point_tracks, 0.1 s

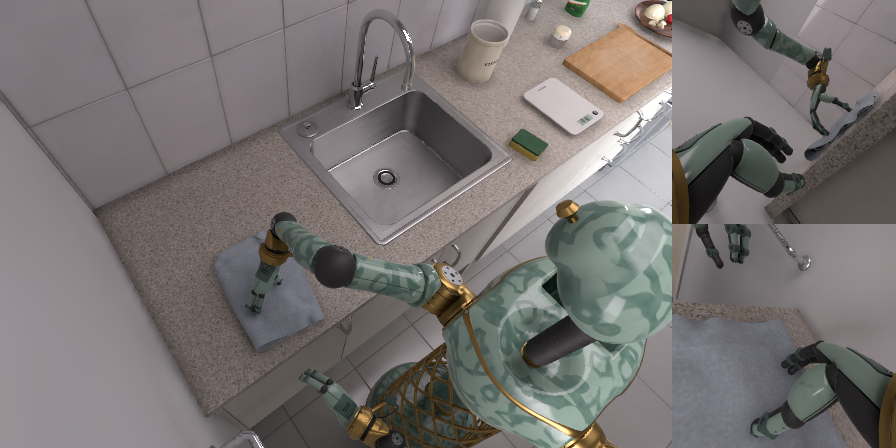R -160 168 986, -5 52 85, -54 70 -46, 70, tips 13 -3 104, 18 80 105, 3 80 105. L -52 330 884, -70 -10 71, 45 71 54, 26, tips 12 -20 105, 18 -58 105, 3 -58 105. Camera 1867, 5 -52 -85
0: (261.9, 273.0, 0.884)
1: (278.5, 279.8, 1.007)
2: (254.7, 309.8, 0.965)
3: (0.013, -0.003, 0.104)
4: (0.018, 0.080, 0.105)
5: (0.003, 0.080, 0.105)
10: (351.7, 403.0, 0.799)
11: (315.5, 385.3, 0.896)
12: (305.2, 374.2, 0.872)
13: (0.012, -0.020, 0.105)
14: (0.018, -0.058, 0.105)
15: (0.003, -0.058, 0.105)

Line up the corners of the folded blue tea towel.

0: (261.7, 272.8, 0.884)
1: (278.2, 279.7, 1.007)
2: (254.6, 309.5, 0.965)
3: (0.012, -0.002, 0.104)
5: (0.004, 0.081, 0.105)
13: (0.013, -0.019, 0.104)
14: (0.018, -0.059, 0.105)
15: (0.004, -0.059, 0.105)
